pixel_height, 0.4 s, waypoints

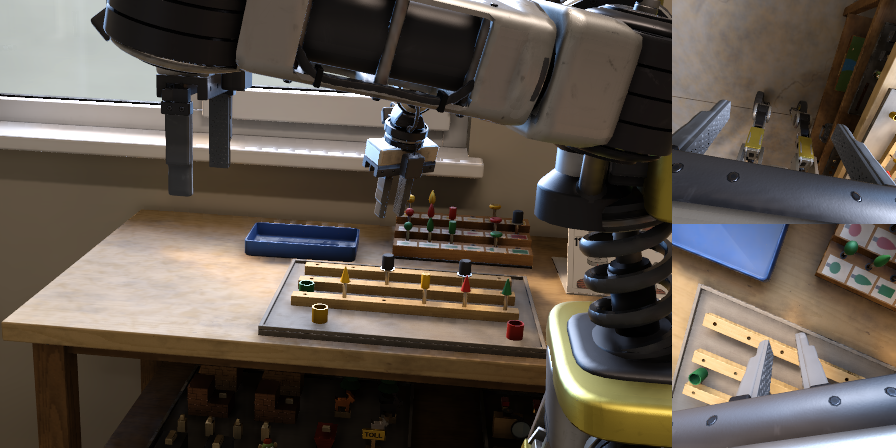R 105 381 1403, -11 97 21, 87 0 49, 26. L -121 188 813, 0 100 0, 16 0 99, 110. Base. Camera 502, 1 28 96, 100 -4 0

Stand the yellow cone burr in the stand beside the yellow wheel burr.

R353232118496461498500 L200167314 B500500500
